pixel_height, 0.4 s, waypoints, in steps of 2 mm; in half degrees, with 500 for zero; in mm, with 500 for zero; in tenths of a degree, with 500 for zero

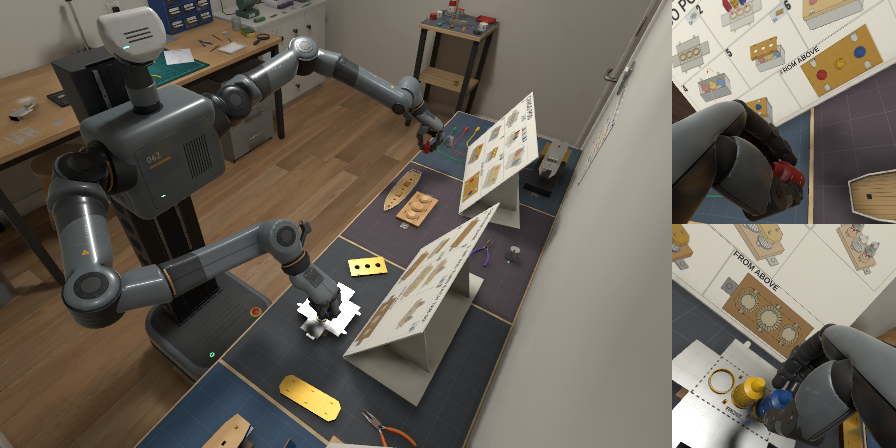R -8 792 528, 0 100 -1, 83 -1 -56, 21, tips 16 26 124, 25 63 125, 6 63 125, -14 42 57. L 350 763 1190, -1 100 0, -100 -1 10, 16, tips 17 -28 123, 25 -60 125, 6 -60 125, -14 -42 56. Base. Camera 1658, 2 70 72, 100 -3 0

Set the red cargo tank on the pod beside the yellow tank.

R303313454500500500538t500481500i502522500m500521500r500497507 L417159450500509500485t501489497i500505499m500507497r500500500 B500500500
